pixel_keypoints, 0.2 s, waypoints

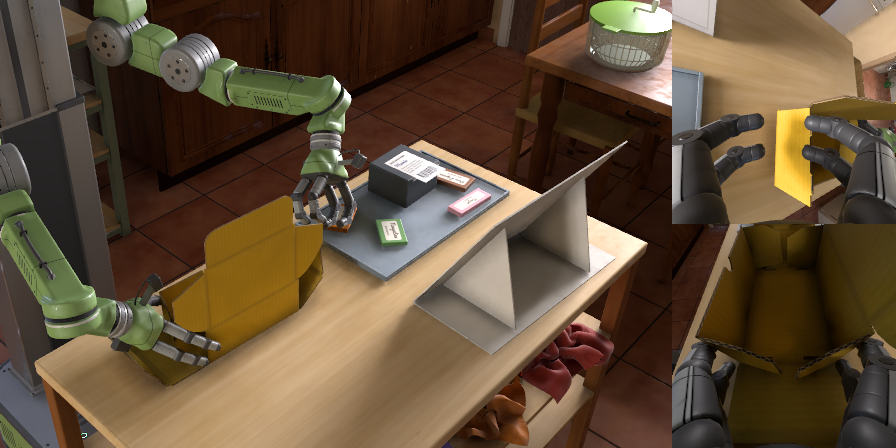R -274 191 1495, 53 22 82, 69 44 -57, 126, tips 18 -77 145, 18 82 142, -18 71 147, -18 -69 147. L -24 7 1598, -2 99 -14, -59 -12 -80, 39, tips 18 28 131, 18 -28 131, -18 -28 130, -18 28 130. Base. Camera 1068, 3 -81 -59

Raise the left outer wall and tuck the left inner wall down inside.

R298645500t500502501i500497502m500500500r500501500 L492432519481514508499526511t500500500i500500500m500500500r500500500 B500500500
